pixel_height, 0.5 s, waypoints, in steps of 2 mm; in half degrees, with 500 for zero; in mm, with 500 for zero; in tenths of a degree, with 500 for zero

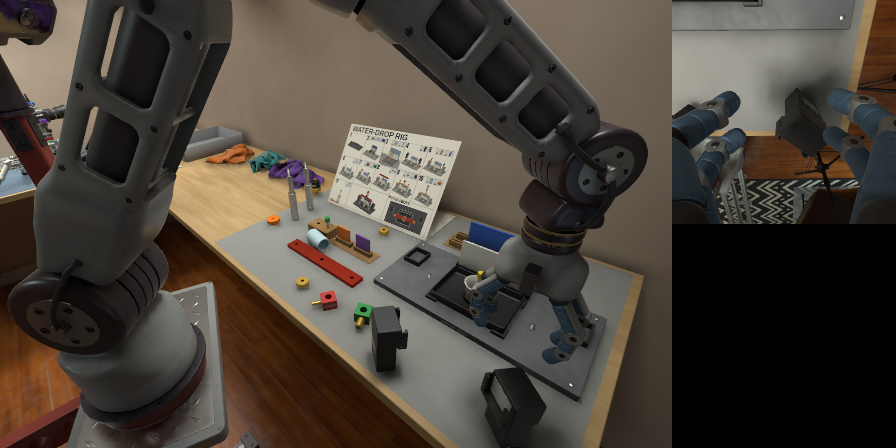R 240 367 298, 2 100 0, 71 -1 -70, 71, tips 18 -43 146, 18 43 147, -18 44 147, -18 -44 146. Base. Camera 1291, -3 52 86, 100 6 0

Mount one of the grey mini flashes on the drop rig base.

R525370456501582500501t500500500i500500500m500500500r500500500 B500500500
